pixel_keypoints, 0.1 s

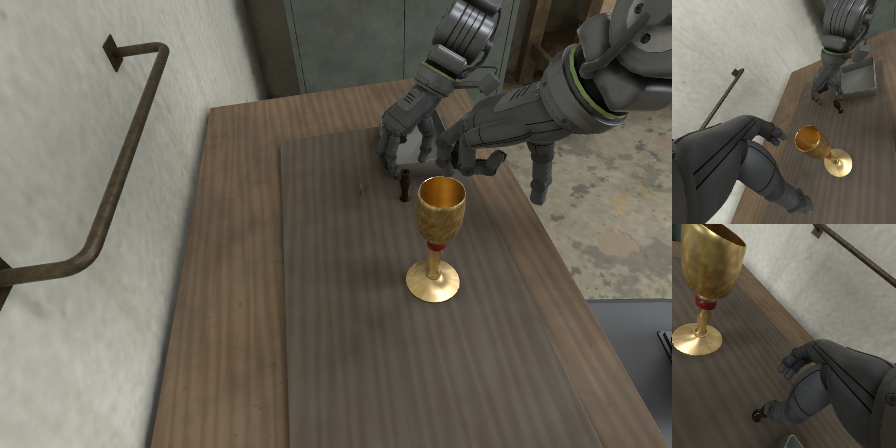R 116 -101 698, 11 74 66, -91 34 -22, 38, tips 13 14 104, 20 65 105, 5 64 105, -8 34 55, -18 33 50. L 156 -46 427, 10 67 74, 79 39 -46, 76, tips 12 5 104, 20 -83 106, 5 -83 106, -8 -34 56, -18 -33 50. Camera 1316, -10 -66 -74

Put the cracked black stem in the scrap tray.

R569305512580394521556409524t500511499i500495499m500495499r500501499l500500500 L681259501701455503613407498t500499500i500501500m500500500r500500500l500500500
